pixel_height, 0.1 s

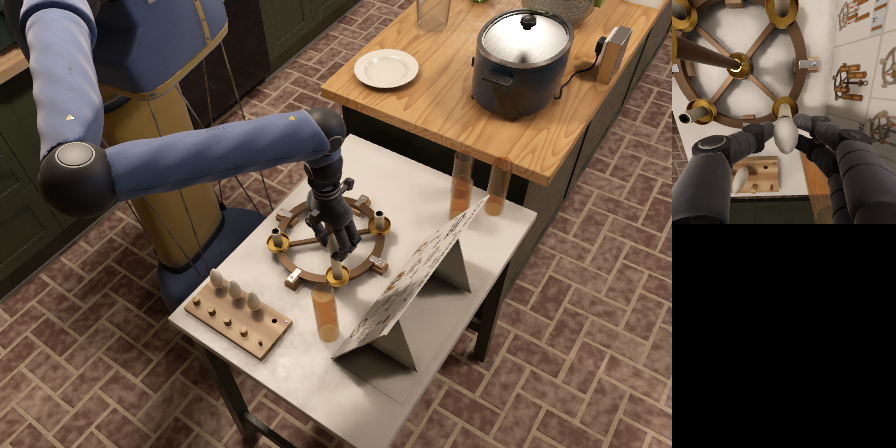R -79 1094 854, 0 100 0, 76 0 -65, 21, tips 0 -23 176, 15 21 178, -15 21 178. Base. Camera 1255, -5 77 64, 100 7 0

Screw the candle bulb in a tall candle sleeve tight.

R332244162500494500485t500503500i500498500m500497500 B500500500
